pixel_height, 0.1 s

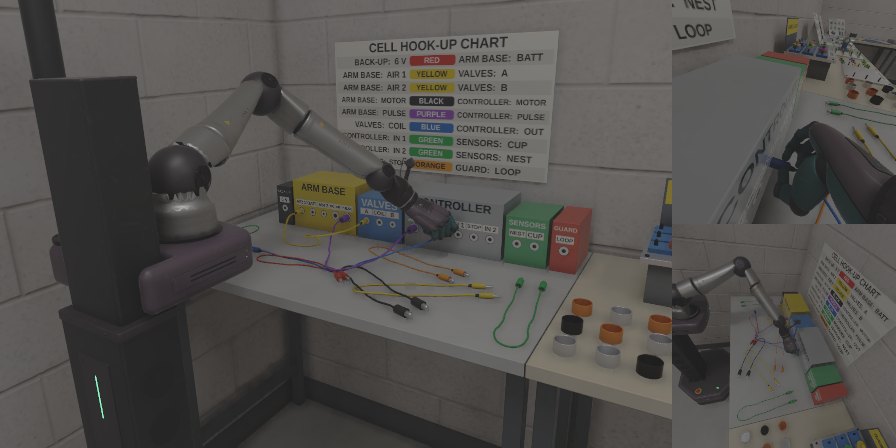R 259 458 1350, 27 87 42, 83 0 -56, 4, tips 16 33 107, 18 59 109, 6 45 63, -11 44 56, -22 42 50. Base. Camera 509, -1 29 96, 100 4 0

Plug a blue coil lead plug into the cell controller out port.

R436228071500497500511t500491500i498510499m500499505r500498504l500498504 B500500500
